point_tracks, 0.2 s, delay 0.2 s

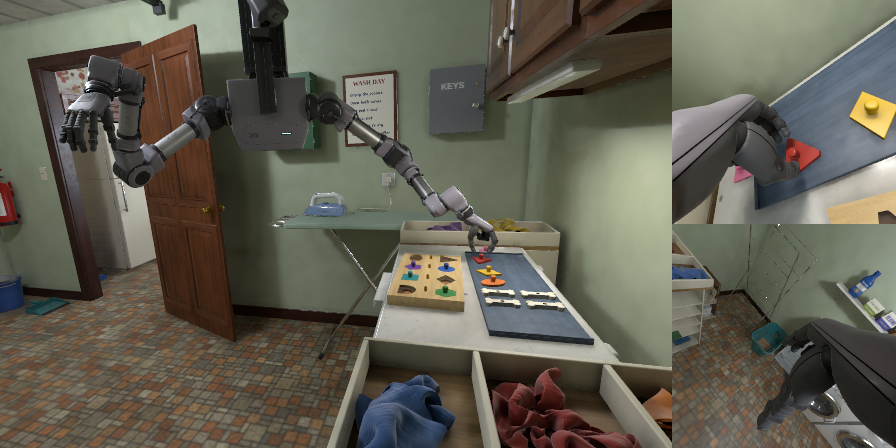R -592 -196 864, 5 97 22, 8 22 -97, 96, tips 15 -12 123, 26 105 124, 5 106 125, -16 106 122, -40 102 103. L 543 95 1274, 5 97 22, -98 1 18, 38, tips 15 -20 124, 23 -74 125, 5 -73 125, -11 -40 66, -27 -37 59. Base. Camera 460, -5 -97 -22
0: (91.3, 95.5, 0.837)
1: (113.7, 145.7, 0.920)
2: (87.0, 145.5, 0.807)
3: (0.015, -0.012, 0.123)
4: (0.026, 0.105, 0.124)
5: (0.005, 0.106, 0.125)
6: (-0.016, 0.106, 0.122)
7: (-0.040, 0.102, 0.103)
10: (481.8, 217.1, 1.247)
11: (472.2, 248.5, 1.279)
12: (488.7, 248.5, 1.269)
13: (0.015, -0.020, 0.124)
14: (0.023, -0.074, 0.125)
15: (0.005, -0.073, 0.125)
16: (-0.011, -0.040, 0.066)
17: (-0.027, -0.037, 0.059)
base: (0.000, 0.000, 0.000)

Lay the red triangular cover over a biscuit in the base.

0: (91.3, 95.5, 0.837)
1: (113.7, 145.6, 0.920)
2: (86.9, 145.5, 0.807)
10: (481.7, 219.1, 1.249)
11: (473.3, 250.3, 1.280)
12: (487.4, 250.4, 1.271)
13: (0.015, -0.026, 0.124)
14: (0.022, -0.069, 0.125)
15: (0.005, -0.067, 0.125)
16: (-0.012, -0.040, 0.065)
17: (-0.027, -0.038, 0.059)
